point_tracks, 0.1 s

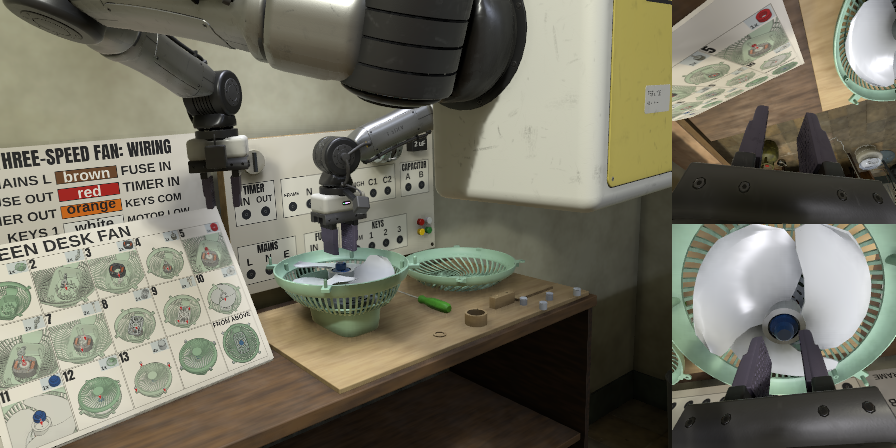R 8 42 1086, 5 98 20, -82 15 -55, 32. L -189 -41 946, 6 98 21, 99 -8 7, 32. Base. Camera 431, -6 -98 -20
0: (336.5, 182.9, 1.061)
1: (350.0, 242.3, 1.100)
2: (328.2, 246.9, 1.071)
10: (215.1, 126.4, 0.921)
11: (238.6, 197.3, 0.948)
12: (207.1, 199.7, 0.945)
base: (0.000, 0.000, 0.000)

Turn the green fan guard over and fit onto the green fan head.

0: (345.9, 181.1, 1.078)
1: (359.6, 238.9, 1.120)
2: (337.6, 243.7, 1.094)
10: (215.1, 126.4, 0.921)
11: (238.5, 197.4, 0.948)
12: (207.1, 199.8, 0.944)
